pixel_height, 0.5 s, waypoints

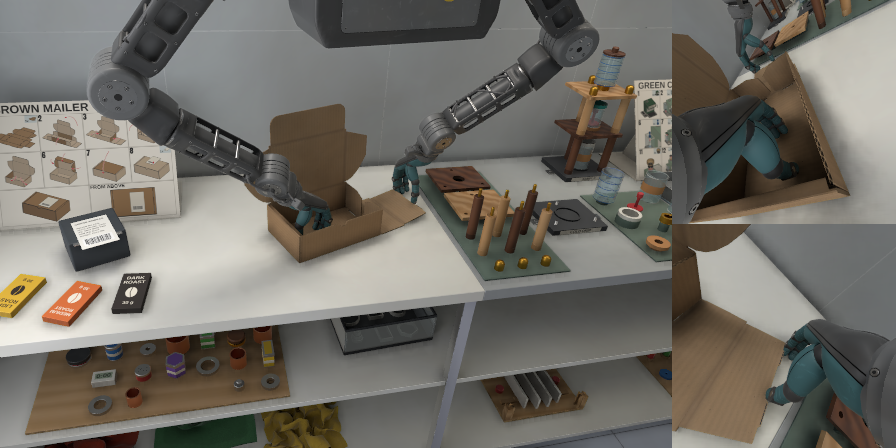R 230 740 1290, 8 98 -16, -45 18 87, 60, tips 18 9 124, 21 84 125, 4 85 125, -12 85 122. L -23 746 1079, 1 100 0, -72 0 -69, 51, tips 15 -13 124, 21 -79 125, 4 -80 125, -13 -80 122. Base. Camera 762, 3 55 84, 100 -5 0

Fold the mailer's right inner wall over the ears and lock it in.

R407191036502481524501t498499500i500499500m500500500r500501500 L309240003500500501485t500494500i500503500m500500500r500500500 B500500500
